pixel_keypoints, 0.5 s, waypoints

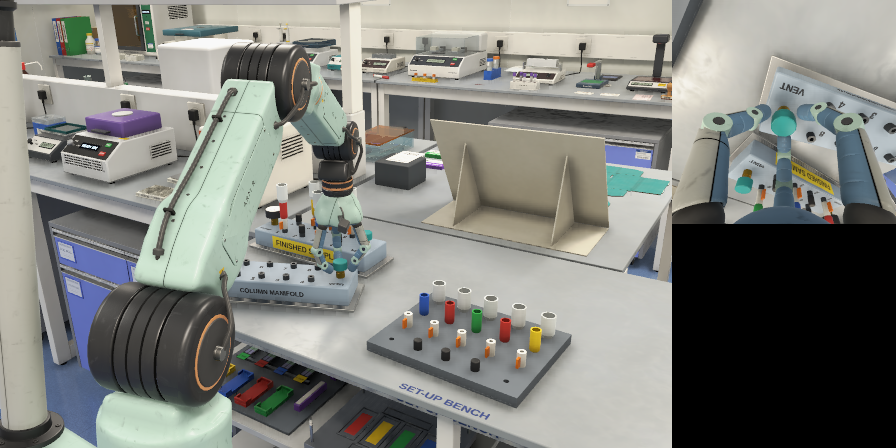R 8 78 1312, 3 93 37, -92 -12 38, 35, tips 0 -25 147, 22 13 146, -22 13 147. Base. Camera 635, -4 -93 -37

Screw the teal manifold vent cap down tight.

R501473500513551518492561482i500499500m500500500 B500500500
